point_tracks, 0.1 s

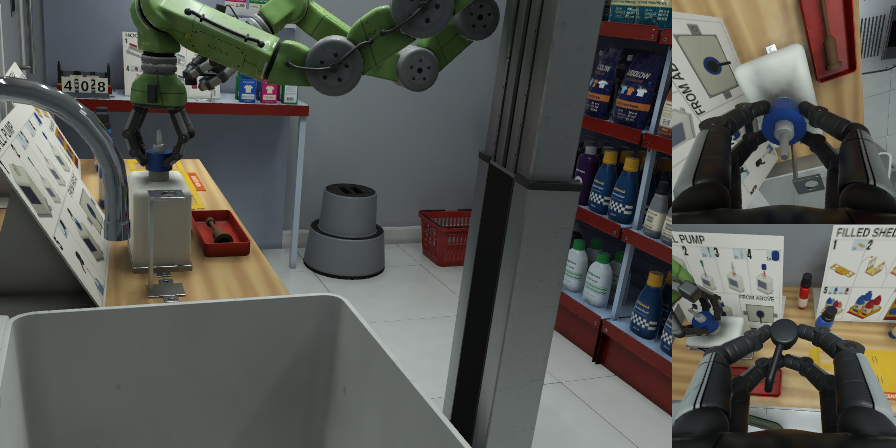R -284 -295 1441, -75 65 -11, -39 -31 87, 23, tips 19 -19 146, 18 20 146, -18 5 141, -18 -5 141. L -317 -120 1260, -8 95 31, 100 8 0, 29, tips 19 23 146, 18 -23 146, -18 -21 146, -18 22 146. Base. Camera 490, 8 -95 -31
0: (241.4, 42.1, 1.454)
1: (198.7, 80.0, 1.423)
2: (194.0, 77.2, 1.460)
3: (0.019, -0.019, 0.146)
4: (0.018, 0.020, 0.146)
5: (-0.018, 0.005, 0.141)
6: (-0.018, -0.005, 0.141)
10: (158.0, 88.5, 1.223)
11: (171.5, 157.2, 1.260)
12: (144.0, 154.9, 1.260)
13: (0.019, 0.023, 0.146)
14: (0.018, -0.023, 0.146)
15: (-0.018, -0.021, 0.146)
16: (-0.018, 0.022, 0.146)
base: (0.000, 0.000, 0.000)

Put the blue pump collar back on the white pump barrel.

0: (241.4, 42.1, 1.454)
1: (197.9, 79.5, 1.429)
2: (194.8, 77.6, 1.453)
3: (0.019, 0.018, 0.124)
4: (0.017, -0.028, 0.115)
5: (-0.018, -0.026, 0.119)
6: (-0.018, 0.026, 0.119)
10: (158.3, 89.0, 1.224)
11: (165.5, 158.2, 1.253)
12: (150.9, 154.8, 1.269)
13: (0.018, 0.006, 0.140)
14: (0.019, 0.000, 0.137)
15: (-0.017, 0.001, 0.137)
16: (-0.017, 0.001, 0.138)
